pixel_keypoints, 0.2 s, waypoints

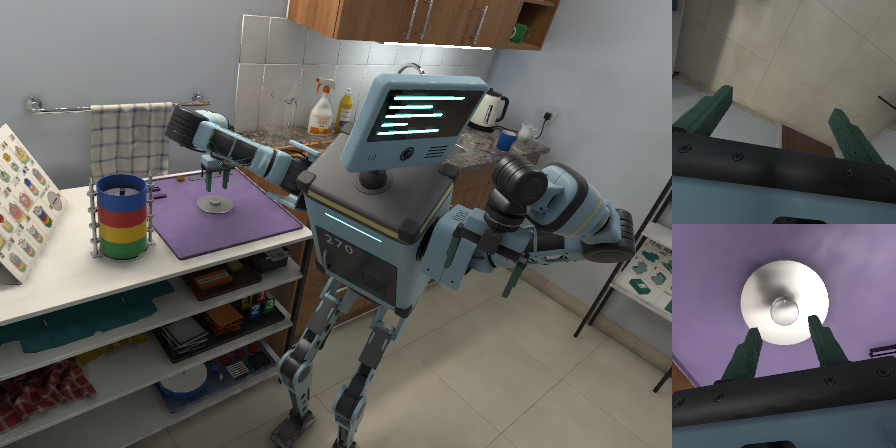R -429 -135 1720, -20 84 50, -75 20 -63, 54. L 274 100 925, -20 84 51, 82 42 -38, 110. Base. Camera 921, 20 -84 -50

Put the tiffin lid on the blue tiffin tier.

R383400501390443501371447501 L662498500 B500500500
